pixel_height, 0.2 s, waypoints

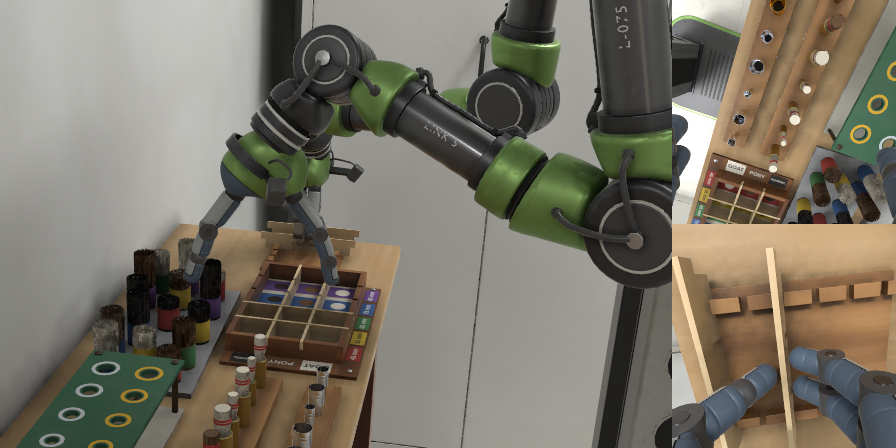R -13 640 1627, -1 100 -9, -16 -9 -98, 9, tips 0 -14 145, 12 13 146, -12 13 147. L -57 453 1043, 0 100 0, -99 0 -13, 126, tips 0 75 145, 12 -74 147, -12 -74 147. Base. Camera 675, 2 36 93, 100 -5 0

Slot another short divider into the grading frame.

R308233035500500500493t500505500i500495500m500494500 L261267223
